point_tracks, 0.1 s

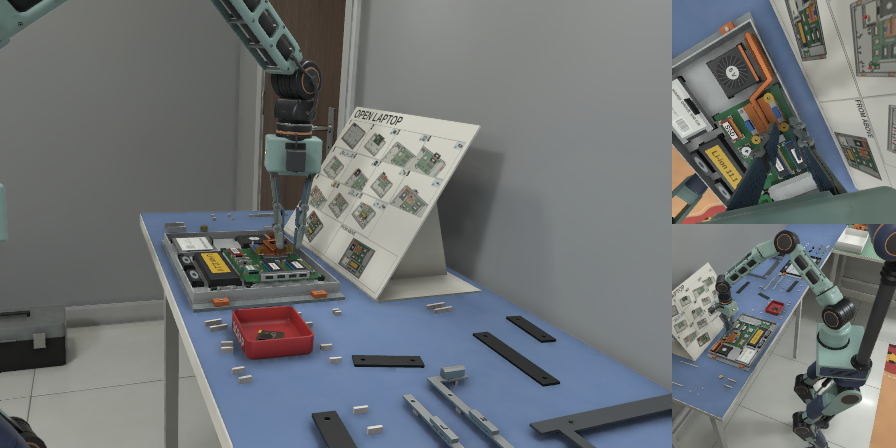R -86 23 1099, -6 97 24, 98 1 20, 20. Base. Camera 329, 7 -97 -23
0: (291.1, 170.6, 1.070)
1: (277.3, 235.3, 1.094)
2: (298.9, 235.5, 1.103)
base: (0.000, 0.000, 0.000)

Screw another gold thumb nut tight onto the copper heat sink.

0: (291.1, 170.9, 1.070)
1: (278.9, 237.0, 1.086)
2: (296.9, 234.5, 1.111)
